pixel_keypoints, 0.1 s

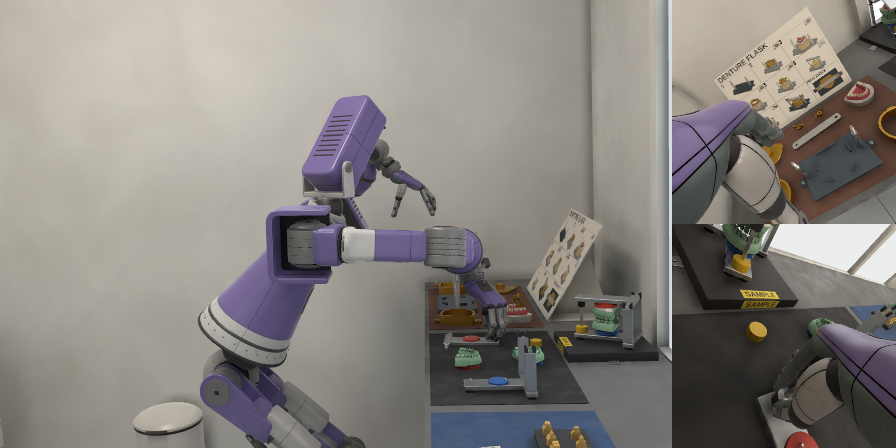R 401 276 1881, 6 99 12, 48 8 -88, 7, tips 12 37 124, 21 60 125, 4 59 125, -13 55 122. L 239 -35 2298, 6 99 12, -99 4 11, 96, tips 15 12 123, 21 -106 124, 4 -106 125, -13 -107 122. Base. Camera 558, -6 -99 -12

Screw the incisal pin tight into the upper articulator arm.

R654591500653660498658662502t510525490i499484494m501491497r500501500 L574424500 B500500500
